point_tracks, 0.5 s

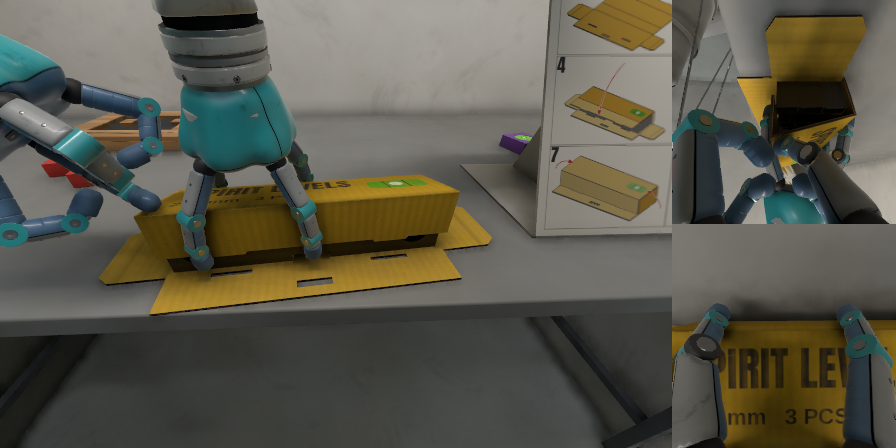R -74 -7 262, -1 72 70, 80 43 -42, 121, tips 0 -69 125, 68 0 125, 0 65 124, -66 0 124. L -149 -18 206, 61 58 53, -65 -2 76, 2, tips 0 -4 120, 19 0 91, 0 -20 91, -19 0 91. Base. Head -21 36. Camera 183, 0 -80 -59
0: (228.6, 86.2, 0.179)
1: (218.2, 189.6, 0.292)
2: (315.1, 248.8, 0.233)
3: (0.000, -0.069, 0.125)
4: (0.068, 0.000, 0.125)
5: (0.000, 0.065, 0.124)
6: (-0.066, 0.000, 0.124)
10: (-77.8, 60.1, 0.142)
11: (143.5, 200.6, 0.214)
12: (146.0, 199.3, 0.197)
13: (0.000, -0.004, 0.120)
14: (0.019, 0.000, 0.091)
15: (0.000, -0.020, 0.091)
16: (-0.019, 0.000, 0.091)
base: (0.000, 0.000, 0.000)
head: (-0.368, 0.636)

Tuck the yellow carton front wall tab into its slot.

0: (229.1, 86.1, 0.180)
1: (222.4, 192.7, 0.290)
2: (309.2, 244.7, 0.236)
3: (0.001, -0.062, 0.126)
4: (0.059, -0.002, 0.128)
5: (0.002, 0.057, 0.125)
6: (-0.057, -0.002, 0.125)
10: (-58.5, 84.1, 0.148)
11: (149.6, 213.3, 0.222)
12: (153.5, 212.9, 0.201)
13: (0.000, 0.001, 0.124)
16: (-0.020, 0.000, 0.091)
